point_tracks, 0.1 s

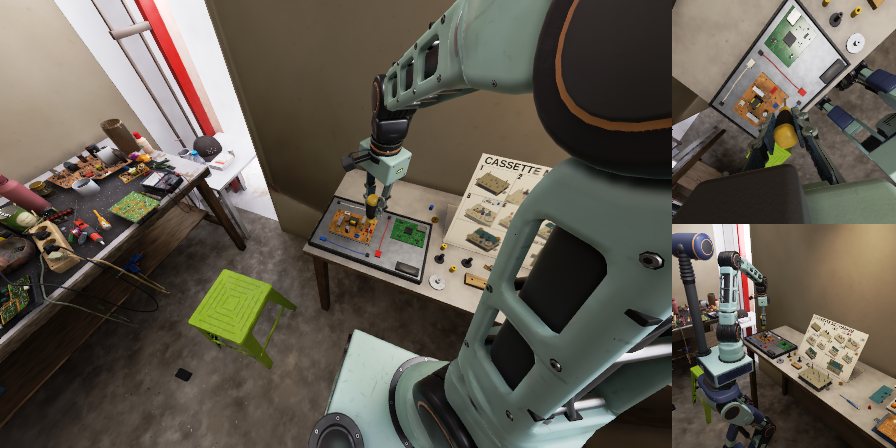R 104 -51 602, 2 58 81, 59 65 -48, 28. Base. Camera 1462, 0 -60 -80
0: (380.1, 169.5, 0.505)
1: (367.9, 198.7, 0.614)
2: (379.9, 209.7, 0.591)
base: (0.000, 0.000, 0.000)

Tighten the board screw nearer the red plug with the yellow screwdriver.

0: (380.5, 170.1, 0.503)
1: (366.6, 201.7, 0.607)
2: (380.3, 206.6, 0.597)
